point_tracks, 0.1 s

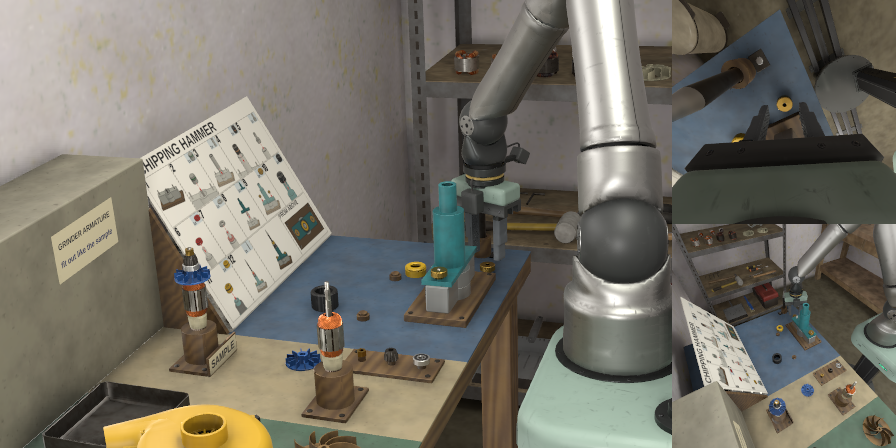R 254 42 1886, 7 94 35, 71 20 -68, 42. Camera 757, -7 -93 -35
0: (484.0, 180.4, 1.845)
1: (471.0, 244.0, 1.908)
2: (500.7, 252.0, 1.865)

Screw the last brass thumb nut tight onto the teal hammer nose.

0: (484.4, 189.2, 1.849)
1: (471.5, 252.4, 1.912)
2: (501.1, 260.5, 1.870)
